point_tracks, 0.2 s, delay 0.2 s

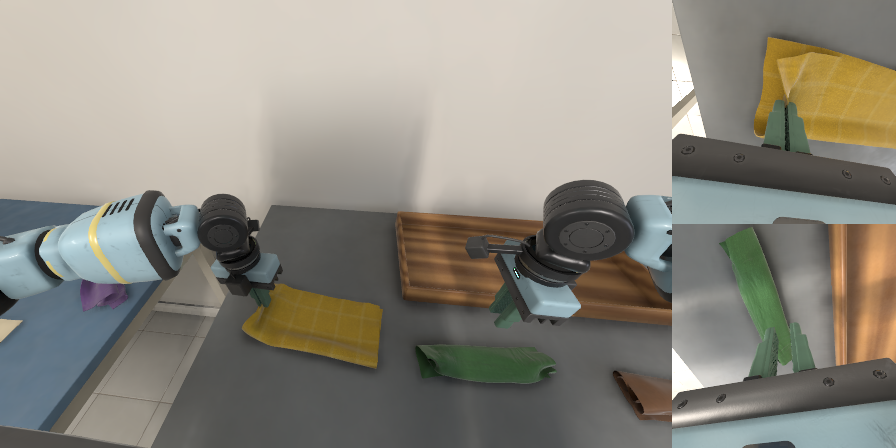R 276 151 423, -1 75 66, 11 -65 75, 16. L -151 157 525, 12 77 63, 97 5 -24, 2. Base. Head 7 41. Camera 514, 0 -75 -66
0: (539.1, 267.7, 0.344)
1: (504.2, 323.6, 0.410)
2: (496.2, 303.8, 0.437)
10: (242.4, 259.7, 0.450)
11: (267.2, 299.4, 0.523)
12: (257.7, 298.1, 0.528)
base: (0.000, 0.000, 0.000)
head: (0.121, 0.722)

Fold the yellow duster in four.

0: (539.1, 267.8, 0.344)
1: (504.3, 323.6, 0.410)
2: (496.2, 303.8, 0.437)
10: (234.3, 266.6, 0.473)
11: (265.2, 304.0, 0.541)
12: (256.1, 303.3, 0.548)
